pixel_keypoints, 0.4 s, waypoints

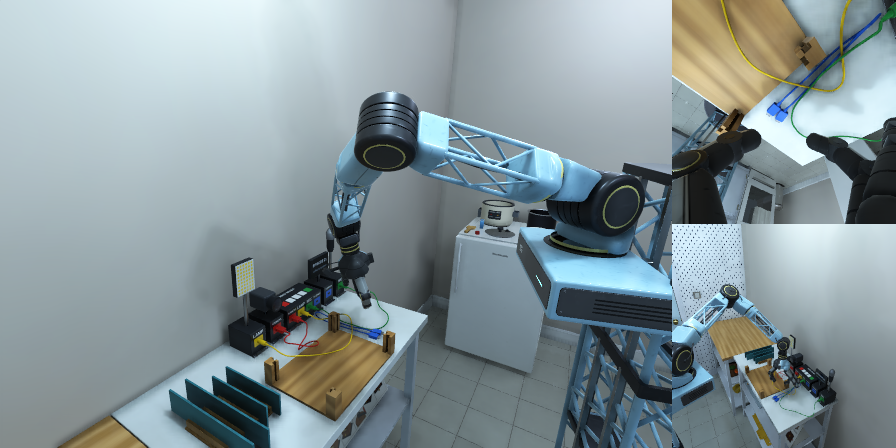R 89 250 1205, 24 92 31, -18 -27 95, 56, tips 0 -41 164, 30 124 157, 0 39 166, -30 125 157. Camera 710, 1 -96 -28

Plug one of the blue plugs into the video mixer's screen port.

R528564526538618529539602518t500500500i500500500m500500500r500499500
